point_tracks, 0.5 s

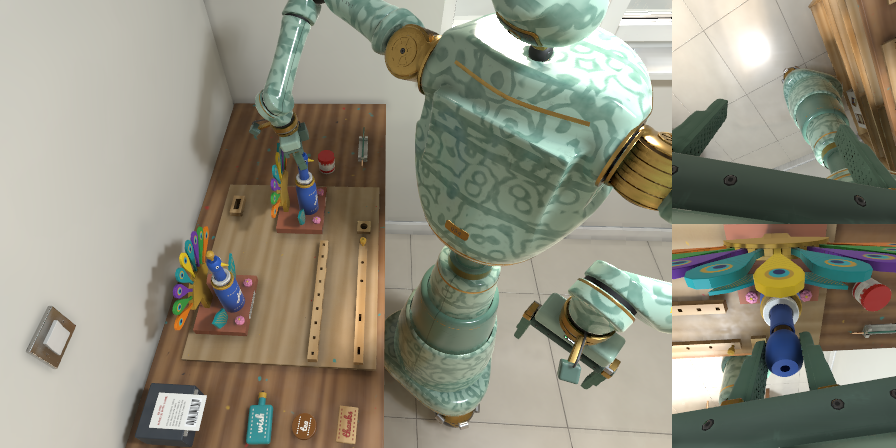R -94 -176 1241, 25 55 79, -13 -79 60, 32. L 358 216 740, 5 60 80, -70 -55 45, 110. Base. Camera 1126, -5 -60 -80
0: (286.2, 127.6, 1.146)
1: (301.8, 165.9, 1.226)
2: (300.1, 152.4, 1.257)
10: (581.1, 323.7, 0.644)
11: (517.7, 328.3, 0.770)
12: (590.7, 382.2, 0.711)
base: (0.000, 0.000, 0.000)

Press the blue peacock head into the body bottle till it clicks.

0: (286.8, 131.4, 1.156)
1: (302.0, 167.5, 1.239)
2: (300.7, 157.2, 1.263)
10: (581.2, 323.9, 0.644)
11: (517.8, 328.5, 0.770)
12: (590.8, 382.4, 0.711)
